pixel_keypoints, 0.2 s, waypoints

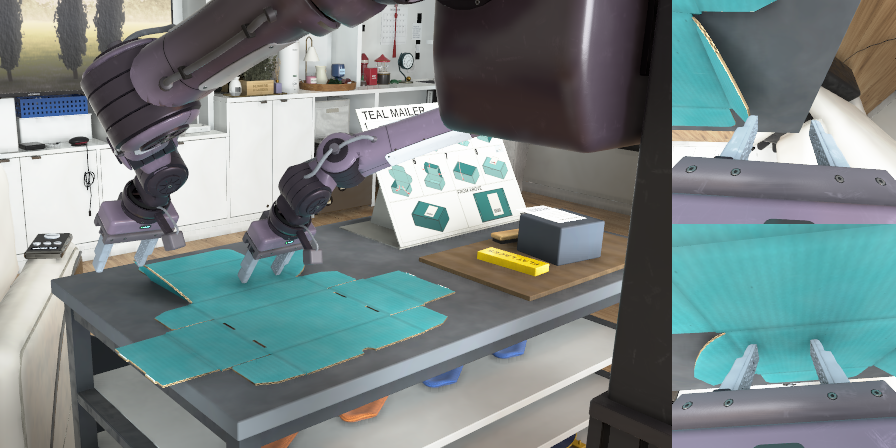R -131 82 1341, -40 66 64, -76 16 -63, 60. L -342 57 1214, -44 67 60, -75 10 -65, 60. Base. Camera 462, 2 -96 -27

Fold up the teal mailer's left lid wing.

R449506501443566501406580501 L295470489252554492303541493 B500500500
